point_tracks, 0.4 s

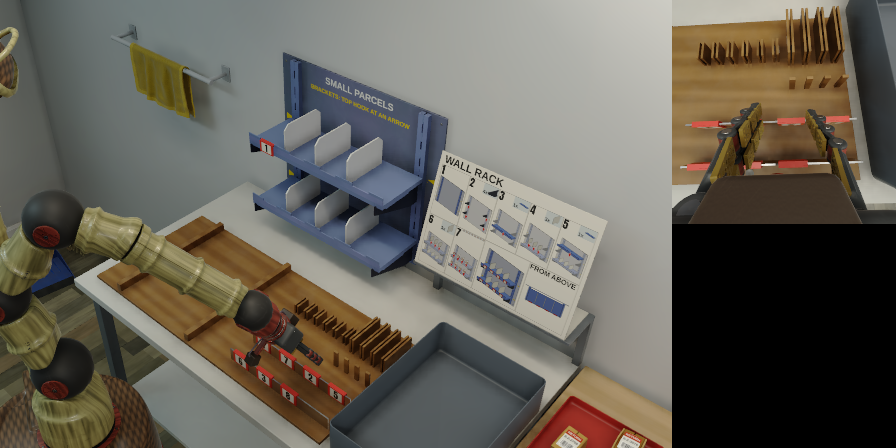R -71 292 1786, 34 43 83, 75 41 -52, 61. Camera 1425, 1 -80 -60
0: (282.9, 334.0, 1.686)
1: (291.1, 341.6, 1.807)
2: (316.9, 359.2, 1.765)

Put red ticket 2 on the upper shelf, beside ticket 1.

0: (285.7, 348.1, 1.695)
1: (293.4, 355.5, 1.815)
2: (319.1, 373.3, 1.773)
